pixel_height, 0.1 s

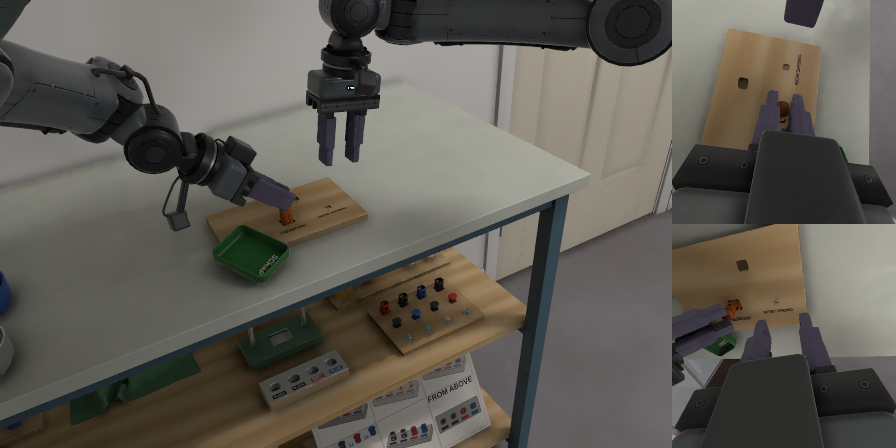R -28 380 760, -15 99 -8, 88 17 44, 34. L -118 420 715, 66 67 34, 45 0 -89, 14. Base. Camera 478, -5 55 83, 100 9 0

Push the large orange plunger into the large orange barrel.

R338153098 L280196056500500500486 B500500500
